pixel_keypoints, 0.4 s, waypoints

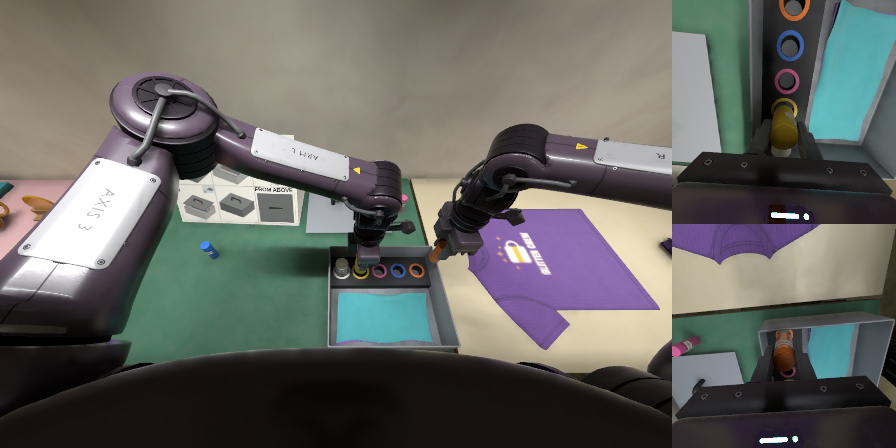R 262 63 557, 0 57 82, 0 82 -57, 27. L 73 95 606, 0 57 82, 0 82 -57, 35. Base. Head 0 55. Camera 662, 0 -57 -82

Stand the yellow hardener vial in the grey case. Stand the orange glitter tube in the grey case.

R626494498603531485605542513 L529528554524564563524555529 B499500500
